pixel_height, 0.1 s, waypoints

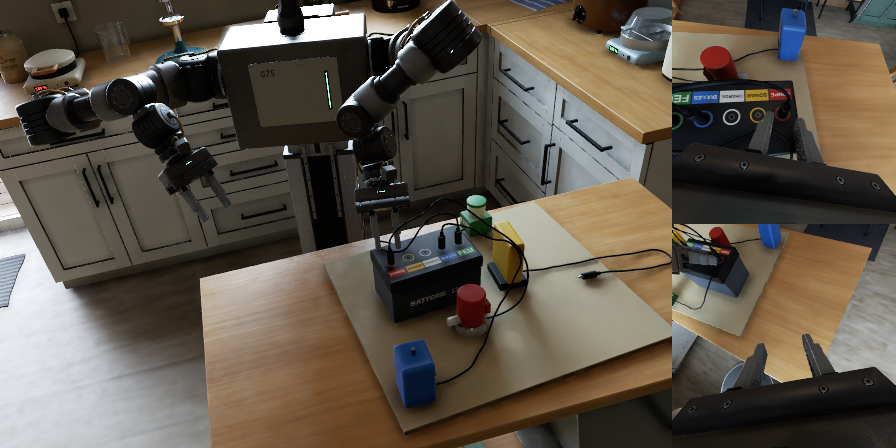R -338 696 1045, 48 78 -41, -64 0 -76, 50. L 17 782 981, 4 74 -67, -100 2 -3, 29. Base. Camera 939, -7 59 80, 99 12 0

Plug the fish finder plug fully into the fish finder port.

R214207244500499500500 L381228197499500500508 B500500500
